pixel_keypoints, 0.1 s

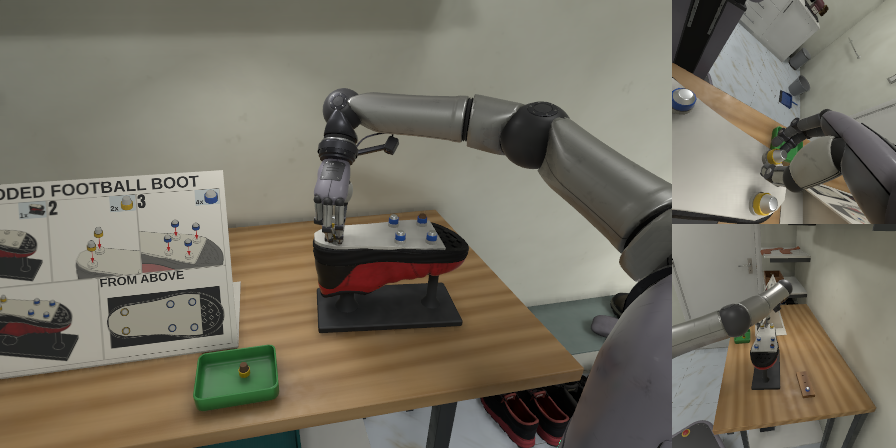R 3 13 676, 1 89 46, -24 45 -86, 22, tips 13 22 104, 20 56 105, 5 57 105, -8 34 55. Base. Camera 510, 0 -89 -47

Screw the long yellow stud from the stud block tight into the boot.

R501406500503503494499517506t500505500i500495500m500495500r500500500 B500500500
